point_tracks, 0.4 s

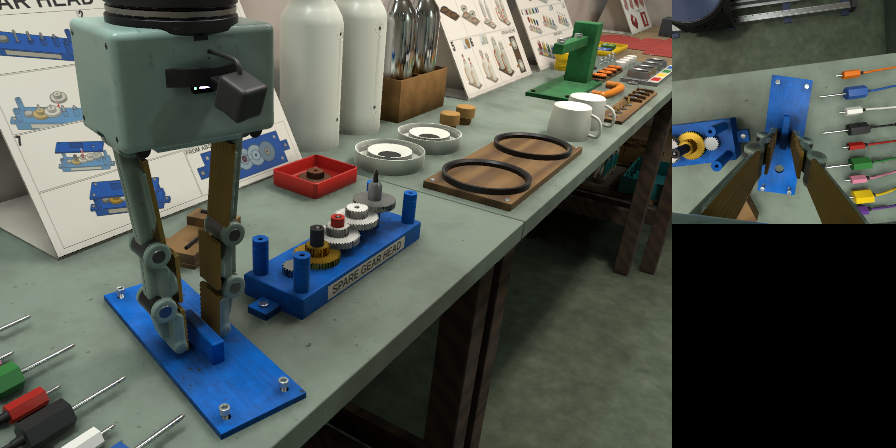R -122 76 526, -4 91 42, -78 24 -58, 27. Base. Camera 331, 4 -91 -42
0: (183.4, 181.0, 0.476)
1: (217.1, 302.8, 0.540)
2: (166.9, 320.7, 0.513)
base: (0.000, 0.000, 0.000)

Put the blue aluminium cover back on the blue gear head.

0: (184.7, 182.9, 0.476)
1: (203.9, 309.3, 0.533)
2: (182.3, 316.9, 0.521)
